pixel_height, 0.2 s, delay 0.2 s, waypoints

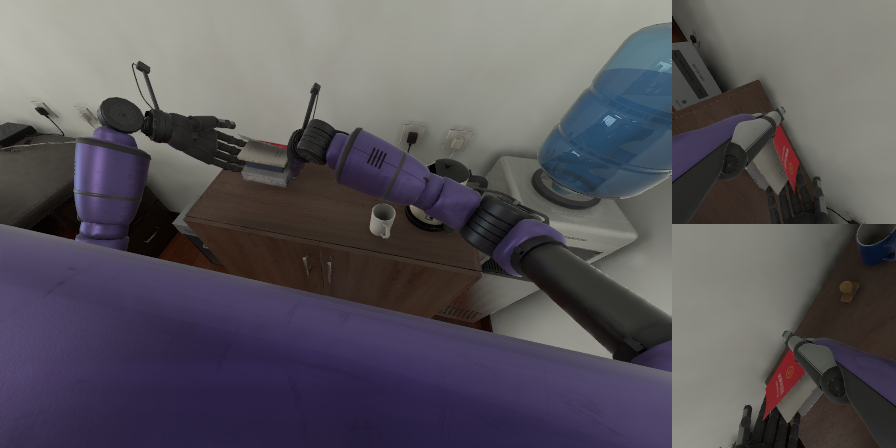R -254 455 727, -89 8 45, 32 81 50, 54, tips 98 182 130, 47 255 166, 8 269 178, -31 253 171, -71 213 150. L -304 445 730, 97 17 17, 24 -77 -59, 51, tips 97 -182 130, 47 -251 169, 8 -266 182, -31 -253 171, -69 -212 152. Camera 681, 0 80 60, 100 0 0

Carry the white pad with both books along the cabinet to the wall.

R250131225504501514499t500500500i500500500m500500500r502473525l501497504 L245131226497501484496t500500500i500500500m499507507r499521519l500500501
